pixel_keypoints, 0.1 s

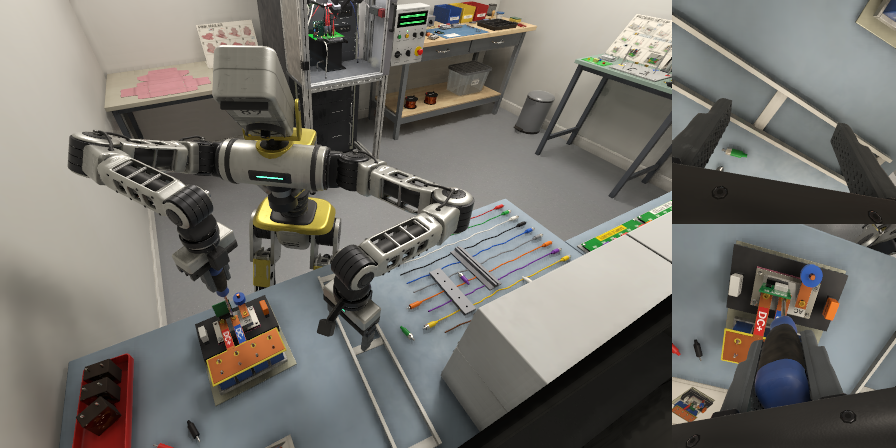R -255 121 699, -1 73 69, 56 -57 61, 29. L 28 224 690, -1 72 69, -69 -51 52, 86. Base. Camera 807, 0 -72 -69

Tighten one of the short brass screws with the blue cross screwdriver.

R367525500381587511384576490 L514607500
